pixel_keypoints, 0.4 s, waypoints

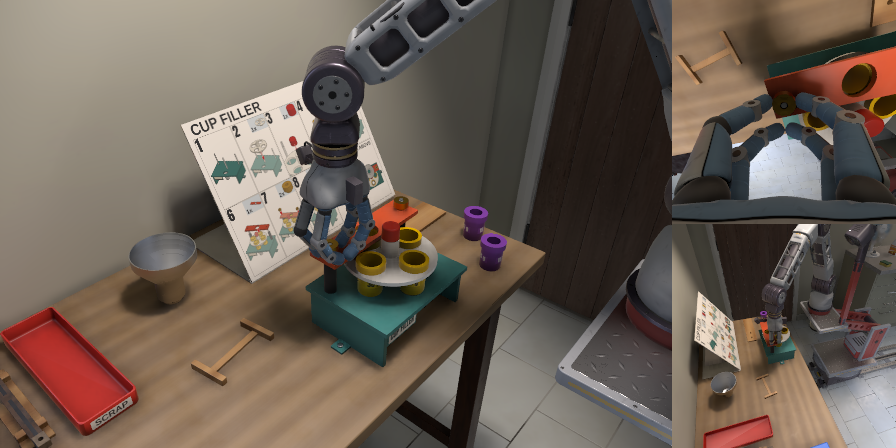R 0 37 848, 1 83 55, 81 -33 48, 24, tips 18 -19 147, 18 21 147, -18 9 143, -18 -7 143. Base. Camera 657, -1 -84 -55

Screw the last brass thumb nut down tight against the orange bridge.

R504421516505544501505512528t500494500i500504500m500514503r500485503 B500500500
